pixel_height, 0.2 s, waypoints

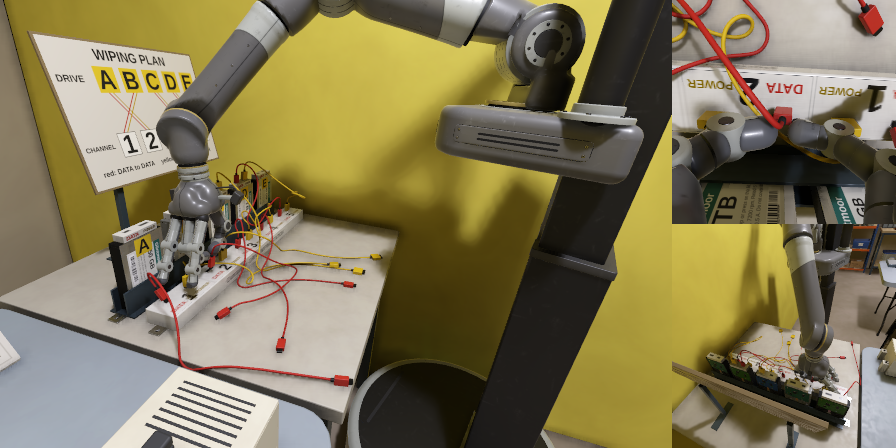R -255 375 654, 11 99 -5, -28 -2 -96, 7, tips 0 -17 159, 30 98 176, 0 13 160, -30 109 170. Base. Camera 454, 3 39 92, 100 -8 0

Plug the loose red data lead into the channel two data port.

R206253079501501500493t500511493m500482489r500500500 B500500500
